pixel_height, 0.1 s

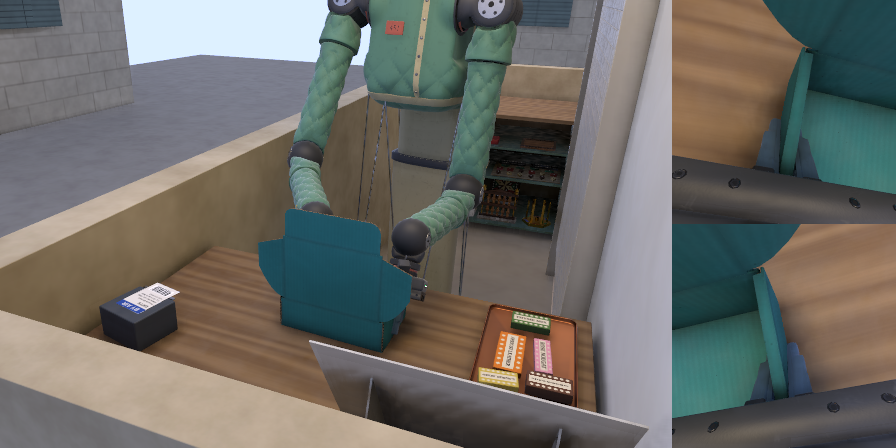R -83 686 1133, -21 87 -45, -91 0 41, 9. L 135 684 1032, -22 84 -49, -91 1 41, 10. Base. Camera 709, 1 39 92, 100 -2 0

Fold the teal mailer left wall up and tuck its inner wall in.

R295306015496500501498 L388335003497501502503 B500500500
